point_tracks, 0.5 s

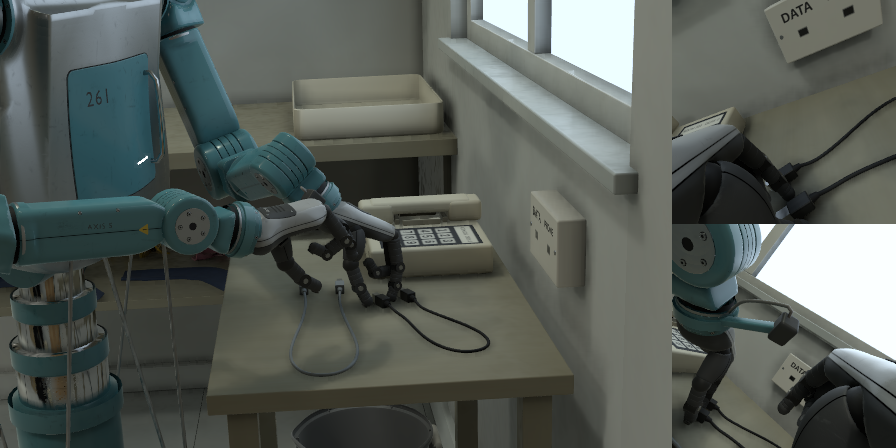R -5 53 1337, 50 67 56, 75 -65 11, 28, tips 15 17 124, 15 76 126, 6 44 74. L 60 96 1471, 16 99 4, -89 17 -42, 12, tips 15 -27 124, 15 -63 126, 6 -43 74. Base. Camera 511, -4 -96 -27
0: (280.3, 200.3, 1.271)
1: (316.2, 278.4, 1.335)
2: (345.2, 253.1, 1.340)
3: (0.015, 0.017, 0.124)
4: (0.015, 0.076, 0.126)
5: (0.006, 0.044, 0.074)
10: (364.6, 206.6, 1.466)
11: (368.7, 295.2, 1.465)
12: (388.9, 290.7, 1.478)
13: (0.015, -0.027, 0.124)
14: (0.015, -0.063, 0.126)
15: (0.006, -0.043, 0.074)
base: (0.000, 0.000, 0.000)

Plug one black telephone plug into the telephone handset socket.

0: (280.9, 200.4, 1.270)
1: (316.8, 278.5, 1.334)
2: (345.7, 253.2, 1.340)
10: (365.2, 207.8, 1.467)
11: (373.0, 295.5, 1.468)
12: (385.8, 292.6, 1.477)
13: (0.015, -0.036, 0.125)
14: (0.017, -0.052, 0.126)
15: (0.006, -0.043, 0.075)
